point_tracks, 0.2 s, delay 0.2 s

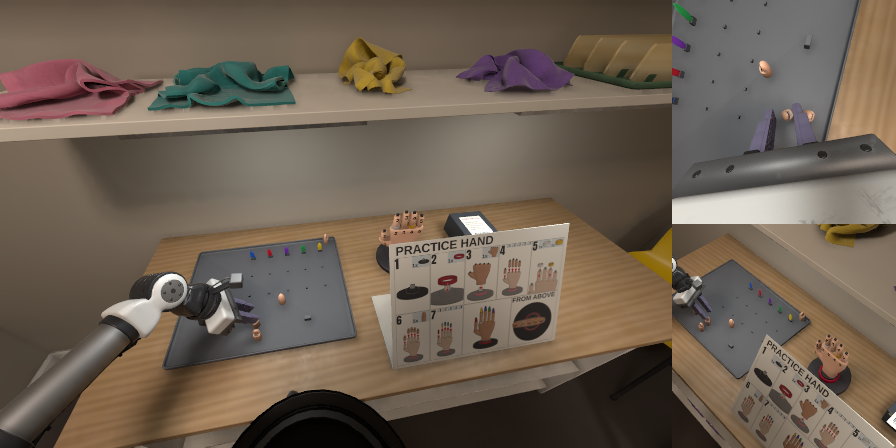R -209 218 594, 42 45 79, 57 55 -62, 25. Base. Camera 629, 0 -74 -67
0: (208.8, 302.7, 0.500)
1: (246.4, 305.3, 0.608)
2: (252.7, 319.4, 0.580)
base: (0.000, 0.000, 0.000)

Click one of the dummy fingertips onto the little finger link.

0: (210.0, 304.9, 0.503)
1: (246.7, 306.9, 0.612)
2: (253.4, 320.8, 0.585)
